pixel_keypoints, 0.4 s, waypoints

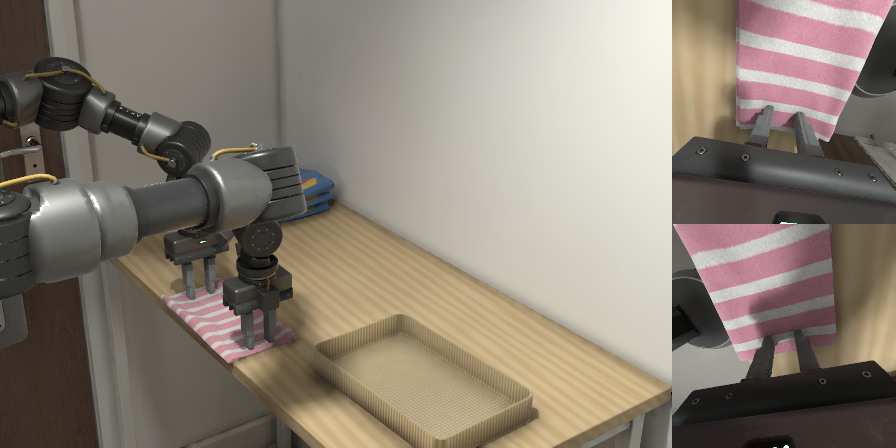R -133 196 1652, -1 90 44, 82 -24 52, 29. L -257 124 1816, 3 92 38, -82 24 -52, 30. Base. Camera 867, 0 -91 -41

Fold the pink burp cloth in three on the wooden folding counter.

R411583495400680495426668495 L351513497345605496368594496 B500500500
